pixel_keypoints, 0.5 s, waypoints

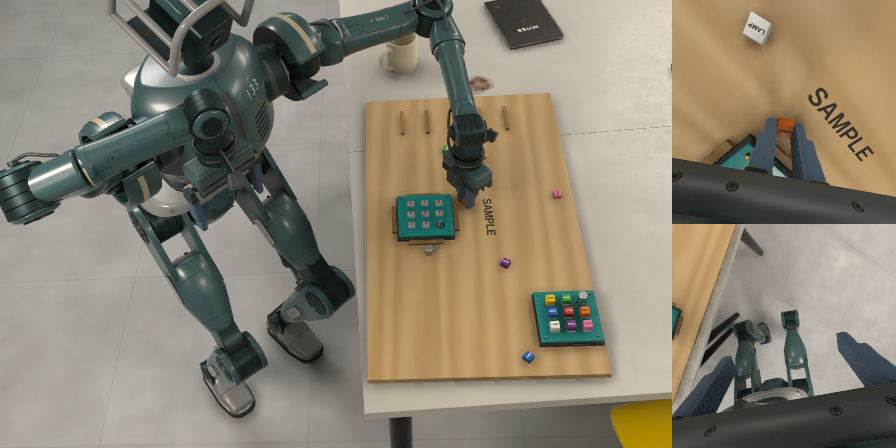R -183 -35 1471, 8 65 76, -75 54 -38, 110. L 288 -55 1894, 9 65 76, 57 59 -57, 17. Base. Camera 1450, -8 -65 -76

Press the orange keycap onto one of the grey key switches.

R381395500 L629395491630457494625450489 B500500500
